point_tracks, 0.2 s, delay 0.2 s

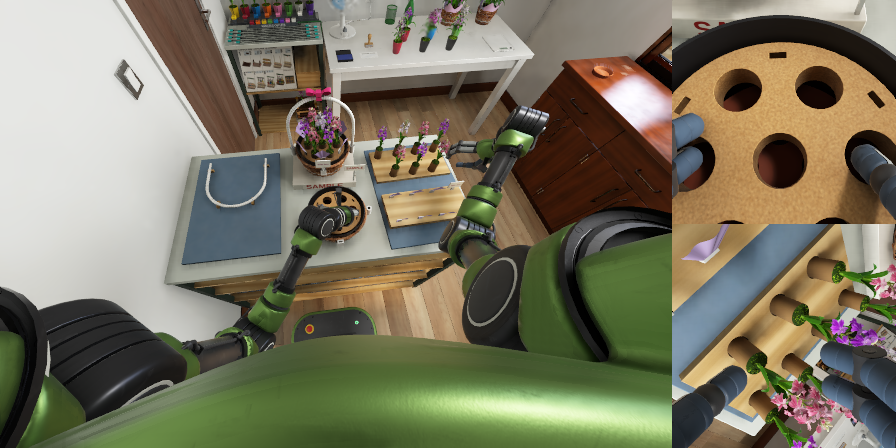R 434 -235 812, -50 -3 87, -75 -48 -45, 46, tips 0 -32 145, 12 31 147, -12 31 147. L 4 -51 813, -7 -21 97, 100 2 8, 93, tips 0 51 145, 12 -57 146, -12 -59 147. Base. Camera 804, 0 -45 -89
0: (491.1, 149.7, 0.708)
1: (459.2, 163.5, 0.827)
2: (449.9, 152.5, 0.798)
3: (0.000, -0.032, 0.145)
4: (0.012, 0.031, 0.147)
5: (-0.012, 0.031, 0.147)
10: (339.2, 214.7, 0.696)
11: (351.6, 209.3, 0.817)
12: (320.7, 208.6, 0.808)
13: (0.000, 0.051, 0.145)
14: (0.012, -0.057, 0.146)
15: (-0.012, -0.059, 0.147)
base: (0.000, 0.000, 0.000)

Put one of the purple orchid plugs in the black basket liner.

0: (491.1, 149.7, 0.708)
1: (459.2, 163.6, 0.827)
2: (449.9, 152.4, 0.797)
3: (0.000, -0.032, 0.146)
10: (339.1, 211.3, 0.677)
11: (351.8, 206.4, 0.798)
12: (320.5, 205.5, 0.790)
14: (0.012, -0.058, 0.146)
15: (-0.012, -0.058, 0.147)
